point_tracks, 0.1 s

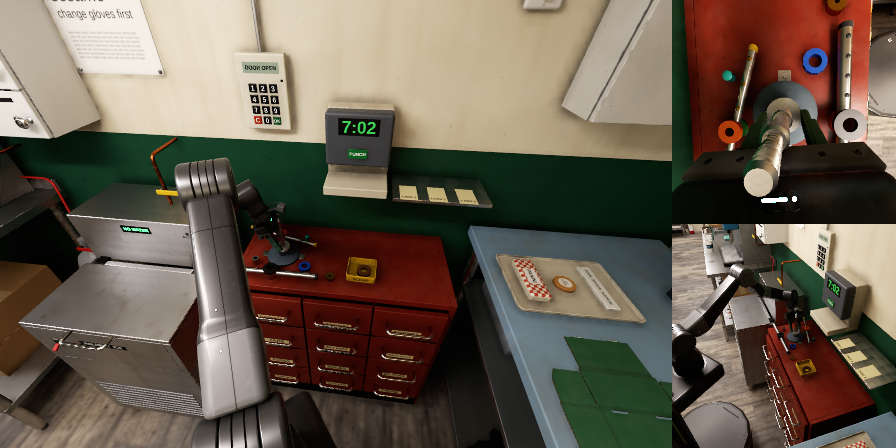R -203 70 1037, 38 74 56, -6 62 -78, 47. Base. Camera 756, 0 -79 -62
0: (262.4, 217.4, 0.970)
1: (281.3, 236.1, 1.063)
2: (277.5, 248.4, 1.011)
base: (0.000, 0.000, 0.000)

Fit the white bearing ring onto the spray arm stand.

0: (262.7, 218.8, 0.973)
1: (281.2, 238.2, 1.063)
2: (277.9, 248.7, 1.018)
